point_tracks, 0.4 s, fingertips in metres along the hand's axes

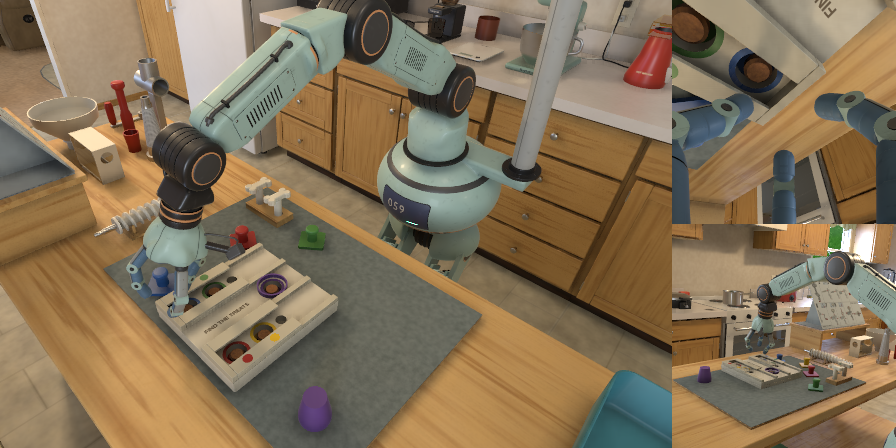R -274 116 729, -30 83 48, -46 31 -83, 51, tips 0 -34 146, 29 17 146, -29 17 147. Base. Camera 626, 3 -79 -61
0: (176.6, 233.9, 0.672)
1: (183.6, 284.4, 0.759)
2: (149.7, 303.9, 0.700)
3 thumb: (0.000, -0.034, 0.146)
4 index: (0.029, 0.017, 0.146)
5 middle: (-0.029, 0.017, 0.147)
base: (0.000, 0.000, 0.000)

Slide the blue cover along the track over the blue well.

0: (157.8, 202.3, 0.703)
1: (169.4, 255.0, 0.788)
2: (148.7, 274.3, 0.733)
3 thumb: (0.000, -0.030, 0.145)
4 index: (0.025, 0.015, 0.145)
5 middle: (-0.025, 0.014, 0.145)
